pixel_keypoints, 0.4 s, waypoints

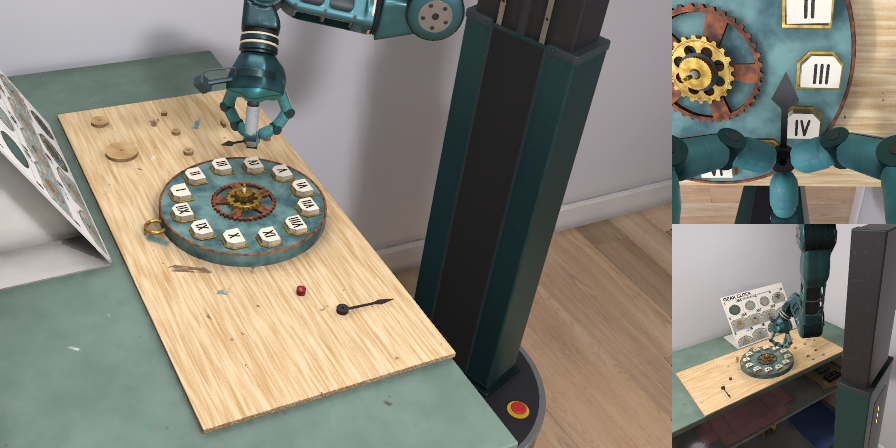R -134 -138 1488, -9 79 60, 5 -60 80, 12, tips 0 -15 136, 12 7 136, -12 7 136. Base. Camera 889, 9 -80 -60

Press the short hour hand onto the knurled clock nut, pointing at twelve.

R412320457408424461410414455t500505497i494496495m506496496 B500500500
